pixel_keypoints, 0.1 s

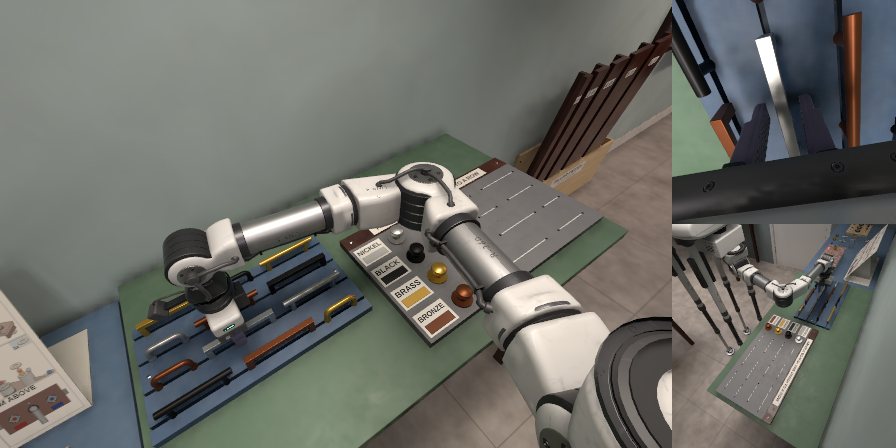R -188 203 613, 8 70 71, -54 -57 62, 31. Base. Camera 613, -8 -70 -71

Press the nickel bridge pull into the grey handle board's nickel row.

R379607500402664515399652485 B500500500
